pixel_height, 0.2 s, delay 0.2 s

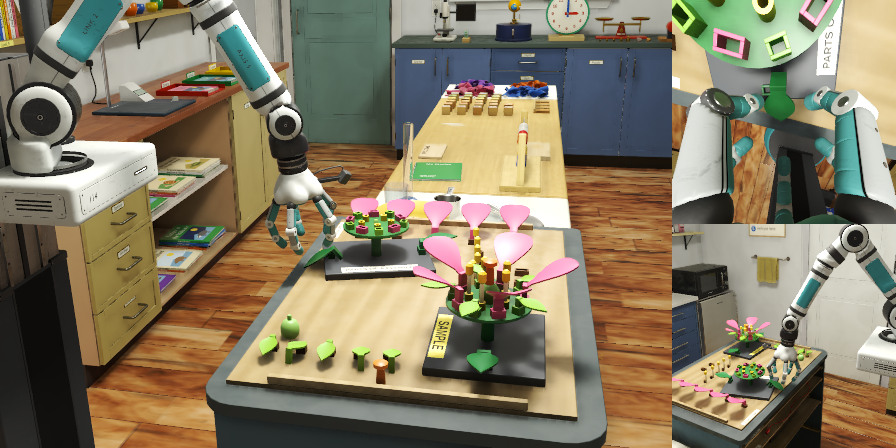R -76 558 1518, 14 99 5, -79 14 -59, 84, tips 0 -50 146, 48 -15 146, 29 41 146, -29 41 147, -48 -16 146. Base. Camera 634, -1 33 94, 100 3 0

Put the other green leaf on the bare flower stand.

R318242062498497489469t500514500i485505500m491487500r509486499l515505499 B500500500
